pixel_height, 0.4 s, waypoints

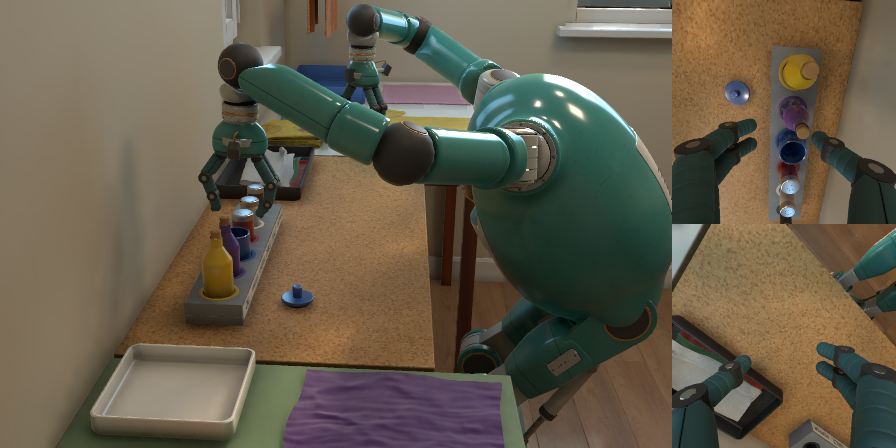R 61 506 1905, 0 100 0, 65 0 -76, 71, tips 0 -45 146, 12 43 147, -12 43 147. L -161 494 1326, -5 100 1, -100 -5 8, 59, tips 0 39 145, 12 -38 146, -12 -38 147. Base. Camera 663, 0 37 93, 100 0 0

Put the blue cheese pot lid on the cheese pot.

R360122156500500500501t500500500i500500500m500500500 L276213156500500499501t500500500i500499500m500499500
